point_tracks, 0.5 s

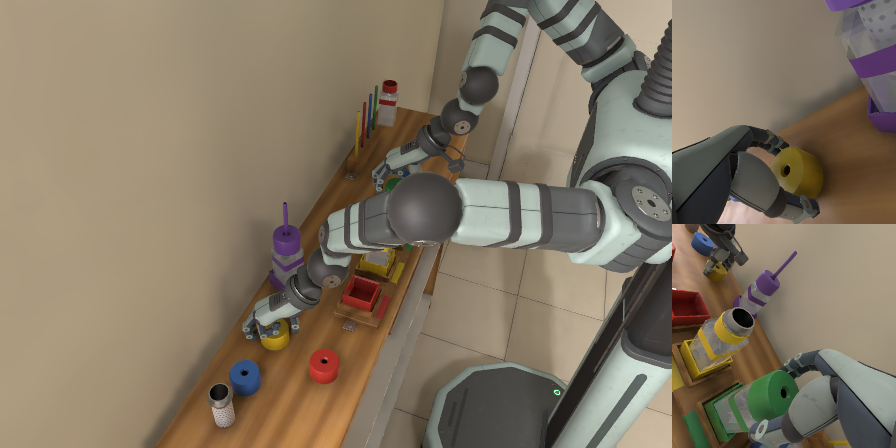R 129 -72 1150, -3 73 68, -100 -8 5, 63, tips 12 1 104, 20 77 105, 5 77 105, -8 33 55. L -115 199 1031, -3 74 67, 99 -7 12, 62, tips 13 -2 105, 20 -77 106, 5 -77 106, -8 -34 56. Base. Camera 875, 2 -73 -68
0: (403.6, 140.6, 1.067)
1: (417.1, 190.0, 1.148)
2: (377.2, 186.9, 1.152)
3: (0.012, 0.001, 0.104)
4: (0.020, 0.077, 0.105)
5: (0.005, 0.077, 0.105)
6: (-0.008, 0.033, 0.055)
10: (269.9, 287.3, 0.950)
11: (295.3, 327.6, 1.036)
12: (251.1, 331.8, 1.026)
13: (0.013, -0.002, 0.105)
14: (0.020, -0.077, 0.106)
15: (0.005, -0.077, 0.106)
16: (-0.008, -0.034, 0.056)
base: (0.000, 0.000, 0.000)

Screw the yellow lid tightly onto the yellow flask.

0: (403.6, 140.7, 1.068)
1: (414.5, 189.9, 1.148)
2: (379.9, 187.2, 1.152)
3: (0.012, 0.006, 0.104)
4: (0.020, 0.071, 0.105)
5: (0.005, 0.071, 0.105)
10: (269.9, 287.3, 0.950)
11: (295.4, 327.5, 1.036)
12: (250.9, 331.8, 1.026)
13: (0.013, -0.001, 0.105)
14: (0.020, -0.076, 0.106)
16: (-0.008, -0.034, 0.055)
